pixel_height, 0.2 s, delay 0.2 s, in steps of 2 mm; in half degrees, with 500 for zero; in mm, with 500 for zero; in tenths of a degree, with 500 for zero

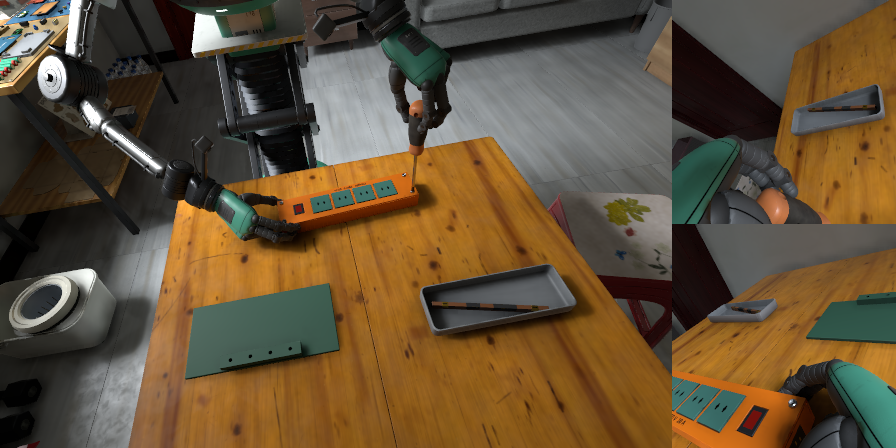R -162 532 477, 76 55 34, 40 1 -92, 68, tips 15 7 125, 24 91 125, 6 90 125, -10 43 56, -22 42 51. L 99 344 502, 9 100 4, -67 3 74, 23, tips 16 -29 124, 24 -65 125, 6 -68 126, -10 -43 56, -21 -38 54. Base. Camera 1237, -8 77 64, 99 10 0

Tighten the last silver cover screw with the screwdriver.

R285214353500500500485t502529496i499484500m500484498r500499500l500500500 L415118445500595501485t500474491i498512496m500516494r500500500l501500500
